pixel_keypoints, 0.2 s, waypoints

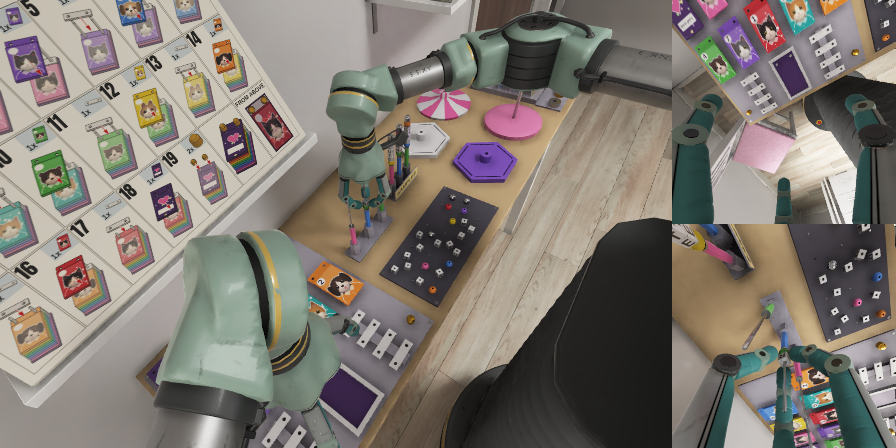R 62 -52 757, 14 60 78, -2 79 -61, 18, tips 0 -17 147, 14 7 147, -16 9 147. L -29 188 424, 14 60 78, 59 -69 42, 142, tips 0 82 147, 71 -41 147, -71 -41 147. Camera 699, -14 -60 -79

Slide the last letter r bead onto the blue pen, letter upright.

R523397500528449503529473498t500498500i502501500m498501500 L449687501514655500428835500
